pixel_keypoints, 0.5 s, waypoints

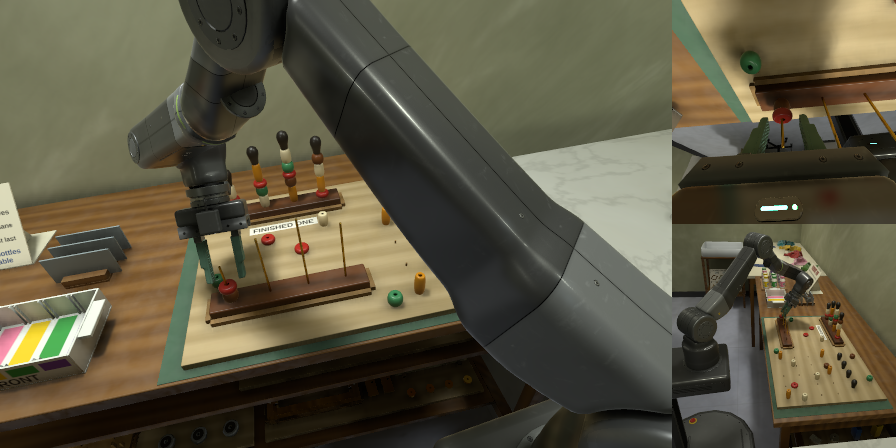R -191 85 631, 16 98 15, 98 -17 8, 43. Base. Camera 533, -9 -78 -61

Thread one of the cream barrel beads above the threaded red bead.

R455391619446475674472481644
